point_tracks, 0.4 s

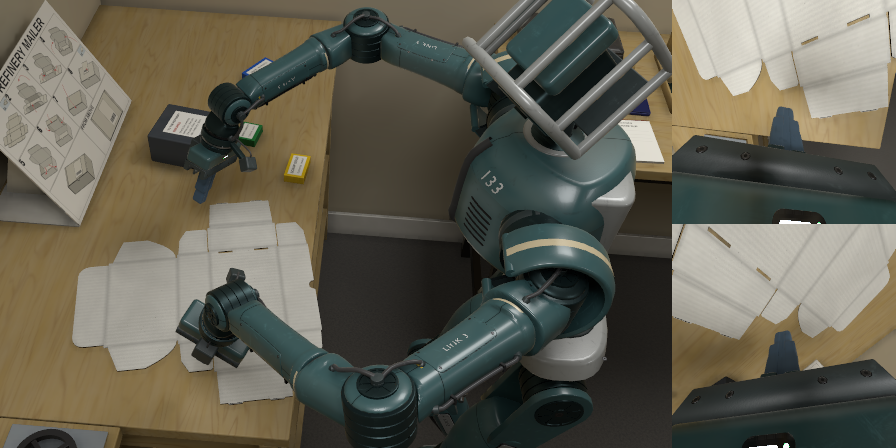R -263 -55 1539, -34 77 54, -44 38 -81, 0. L -216 214 1304, -32 47 82, 85 52 4, 0. Base. Camera 2050, 3 -69 -72
0: (215.7, 143.6, 1.474)
1: (202.4, 192.7, 1.548)
2: (196.4, 196.3, 1.531)
10: (218.2, 326.7, 1.206)
11: (208.8, 356.6, 1.304)
12: (198.3, 350.4, 1.304)
base: (0.000, 0.000, 0.000)

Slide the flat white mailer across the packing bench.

0: (207.4, 145.2, 1.516)
1: (192.1, 192.6, 1.587)
2: (185.7, 195.5, 1.571)
10: (212.3, 331.9, 1.218)
11: (201.6, 359.1, 1.318)
12: (190.4, 354.6, 1.315)
